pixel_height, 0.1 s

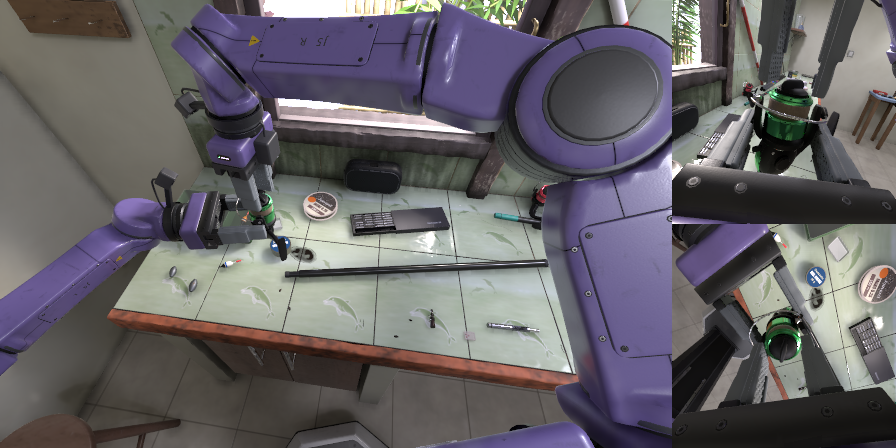R -127 346 351, 0 100 0, 28 0 96, 38. L -134 403 350, 100 0 8, 8 -1 -100, 62. Base. Head -9 50. Camera 657, 0 77 64, 100 0 0

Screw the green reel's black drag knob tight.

R257192311500435500500 L259215255500500500490 B500500500
